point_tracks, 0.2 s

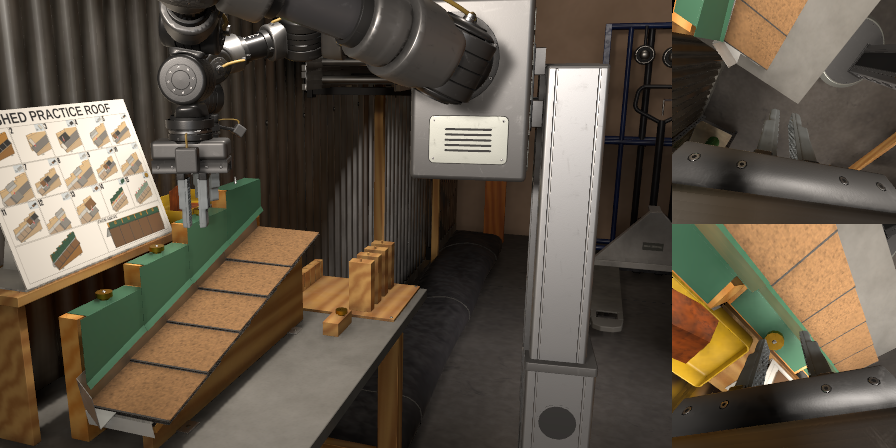R -283 -67 1514, 1 97 24, 72 16 -68, 40. L -213 -8 1050, 1 97 23, 100 -1 1, 14. Base. Camera 652, -1 -97 -24
0: (202.9, 137.8, 1.485)
1: (197.8, 190.8, 1.534)
2: (214.0, 194.4, 1.493)
10: (190.1, 138.9, 1.022)
11: (205.8, 217.7, 1.051)
12: (183.6, 218.0, 1.050)
base: (0.000, 0.000, 0.000)

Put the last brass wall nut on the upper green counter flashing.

0: (228.3, 130.2, 1.492)
1: (221.3, 183.3, 1.539)
2: (240.3, 186.4, 1.502)
10: (190.9, 138.4, 1.023)
11: (206.5, 217.2, 1.051)
12: (184.3, 217.4, 1.051)
